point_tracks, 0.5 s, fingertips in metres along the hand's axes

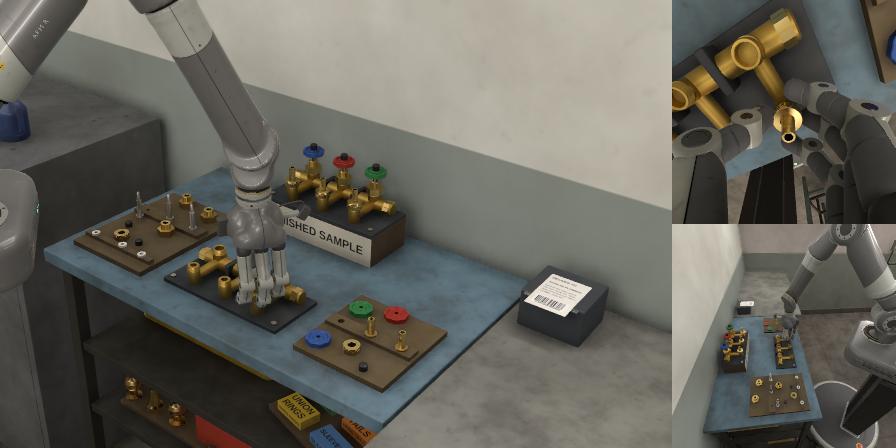R -142 115 1583, -2 88 48, 36 45 -82, 24, tips 0 -21 175, 30 8 175, 0 26 179, -30 9 175. Base. Camera 917, 2 -88 -48
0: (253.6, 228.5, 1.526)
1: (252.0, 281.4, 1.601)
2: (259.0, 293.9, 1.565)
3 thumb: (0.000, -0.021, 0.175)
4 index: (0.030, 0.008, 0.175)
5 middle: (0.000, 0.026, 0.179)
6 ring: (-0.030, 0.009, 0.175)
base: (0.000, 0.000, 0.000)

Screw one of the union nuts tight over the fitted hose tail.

0: (256.0, 228.6, 1.526)
1: (263.0, 284.6, 1.592)
2: (251.6, 291.0, 1.573)
3 thumb: (0.000, -0.008, 0.171)
4 index: (0.030, 0.009, 0.176)
5 middle: (0.000, 0.010, 0.175)
